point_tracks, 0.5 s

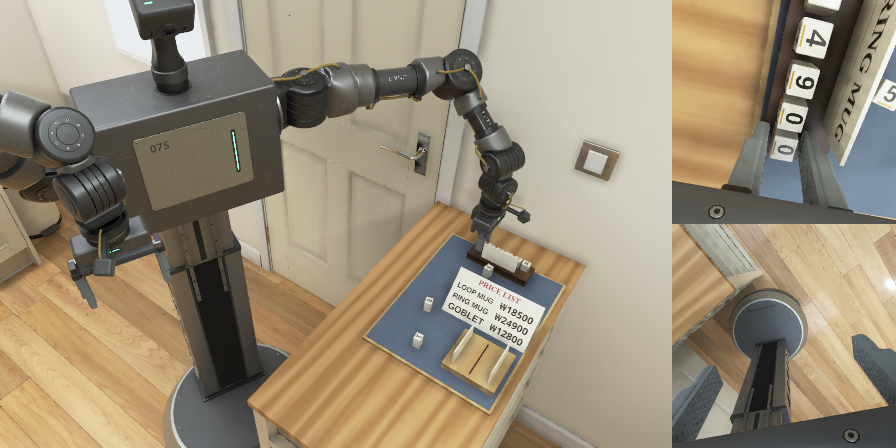R -342 103 915, 1 73 68, -88 33 -34, 110. L 406 54 1529, 0 73 68, -62 53 -57, 26. Base. Camera 1129, 0 -73 -68
0: (107.7, 233.0, 0.833)
1: (167.1, 271.3, 0.937)
2: (87.8, 299.9, 0.892)
10: (490.1, 210.0, 1.447)
11: (477.8, 247.0, 1.516)
12: (485.6, 237.9, 1.542)
base: (0.000, 0.000, 0.000)

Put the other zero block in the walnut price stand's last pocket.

0: (107.7, 232.9, 0.833)
1: (167.1, 271.2, 0.937)
2: (87.8, 299.9, 0.892)
10: (490.3, 209.0, 1.446)
11: (478.2, 245.8, 1.515)
12: (485.5, 237.3, 1.540)
